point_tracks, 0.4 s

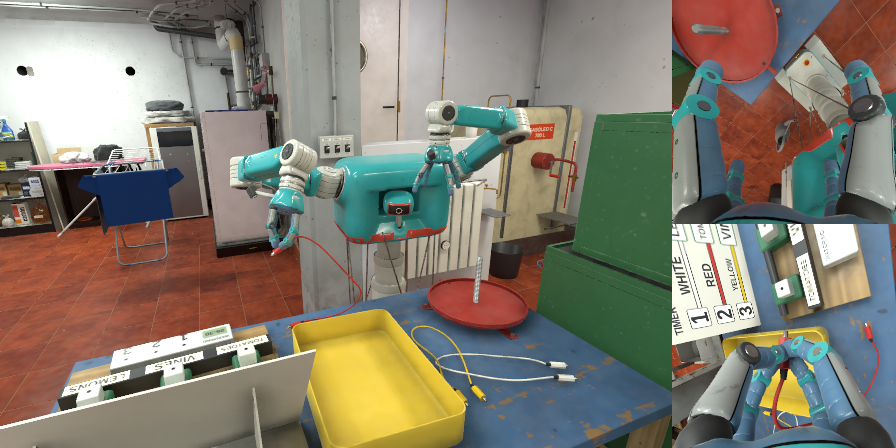R -133 45 834, -20 96 -19, 63 27 72, 3, tips 0 -2 120, 6 0 122, 0 15 121, -14 0 121. L 305 -111 1098, 3 95 30, -96 11 -25, 126, tips 0 73 123, 73 0 123, 0 -73 123, -73 0 123. Base. Camera 569, -3 -95 -30
0: (288.9, 193.3, 0.857)
1: (273.3, 241.6, 0.826)
2: (280.8, 243.9, 0.843)
3: (0.000, -0.002, 0.120)
4: (0.006, 0.000, 0.122)
5: (0.000, 0.015, 0.121)
6: (-0.014, 0.000, 0.121)
10: (438.3, 145.6, 1.061)
11: (414.1, 188.1, 1.079)
12: (457.3, 184.1, 1.116)
13: (0.000, 0.073, 0.123)
14: (0.073, 0.000, 0.123)
15: (0.000, -0.073, 0.123)
16: (-0.073, 0.000, 0.123)
base: (0.000, 0.000, 0.000)

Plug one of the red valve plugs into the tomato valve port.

0: (255.8, 200.7, 0.823)
1: (254.5, 253.2, 0.792)
2: (263.7, 252.8, 0.799)
3: (0.000, 0.018, 0.104)
4: (-0.028, 0.000, 0.090)
5: (0.000, -0.016, 0.097)
6: (0.017, 0.000, 0.097)
10: (438.2, 145.6, 1.062)
11: (414.1, 188.1, 1.079)
12: (457.2, 184.1, 1.116)
